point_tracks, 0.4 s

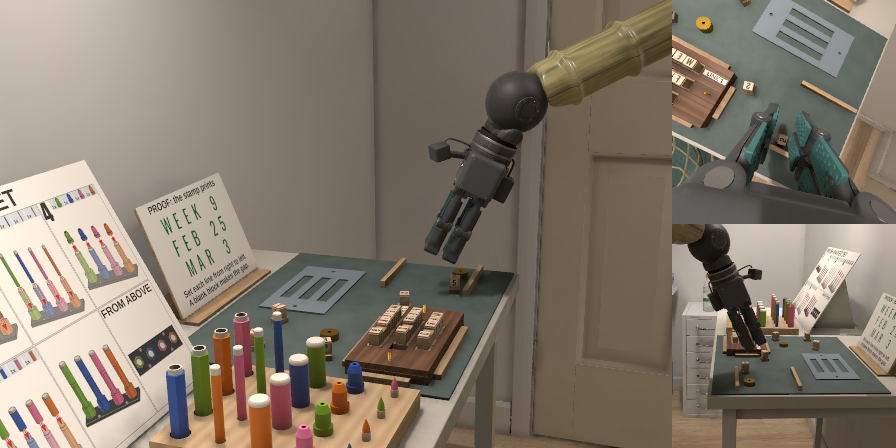R 162 28 1242, -40 87 30, 15 -26 95, 24. Camera 1236, -3 -96 -27
0: (479.9, 170.7, 1.206)
1: (443.3, 246.1, 1.221)
2: (444.1, 237.8, 1.263)

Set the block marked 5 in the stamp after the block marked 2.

0: (480.3, 178.6, 1.214)
1: (443.5, 252.9, 1.233)
2: (445.8, 244.2, 1.275)
